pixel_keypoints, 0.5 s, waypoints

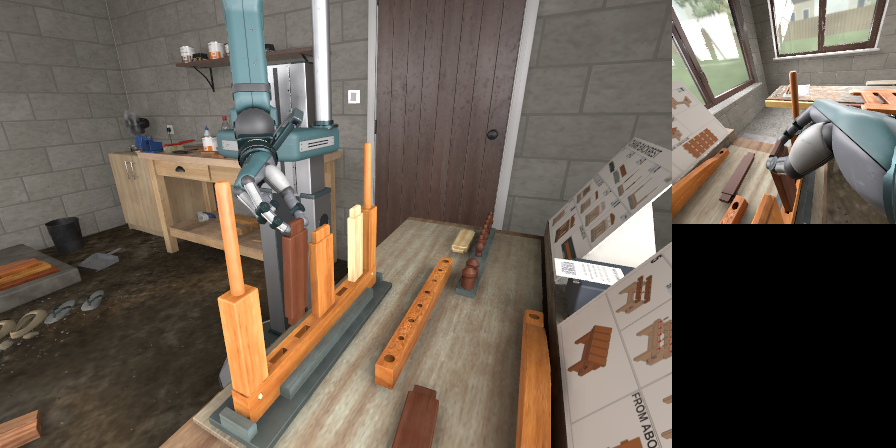R -65 -2 470, 64 75 -17, -50 25 -83, 16, tips 15 24 124, 15 65 125, 7 45 63. Base. Camera 1199, -2 -94 -34

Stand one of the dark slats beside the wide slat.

R406415506459499490450504517t502524493i504477492m500500500 B500500500
